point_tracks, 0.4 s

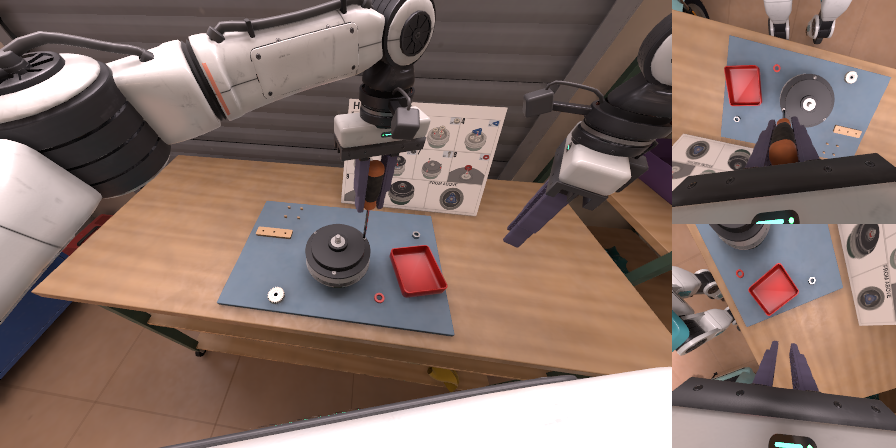R 311 15 385, 0 66 75, 61 -59 52, 22. L 65 -42 437, 0 65 76, -97 19 -16, 29. Base. Head -8 49. Camera 510, 0 -66 -75
0: (571.4, 174.2, 0.295)
1: (513.4, 239.4, 0.374)
2: (518.1, 224.4, 0.396)
10: (376.9, 145.3, 0.345)
11: (356.3, 203.7, 0.433)
12: (379.9, 199.5, 0.441)
base: (0.000, 0.000, 0.000)
head: (-0.143, 0.855)

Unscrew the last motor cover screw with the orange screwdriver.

0: (571.2, 174.3, 0.295)
1: (513.3, 239.4, 0.374)
2: (518.0, 224.5, 0.396)
10: (377.5, 146.8, 0.348)
11: (363.7, 201.2, 0.441)
12: (373.6, 203.7, 0.436)
